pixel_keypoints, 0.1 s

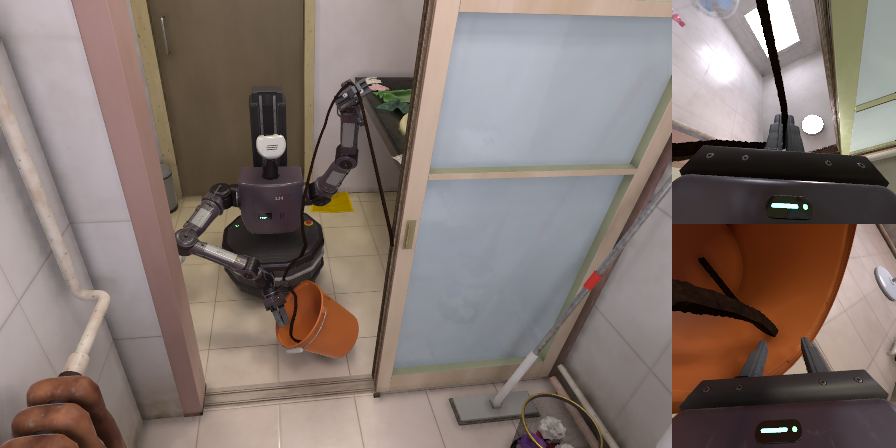R -218 415 1804, 40 91 -12, -30 1 -95, 48. L 59 -397 1267, 7 13 -99, 86 -52 -1, 4. Camera 1556, 4 -83 -56

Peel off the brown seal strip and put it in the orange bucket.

R435607501450644501443650501 L514307500520294500515297500
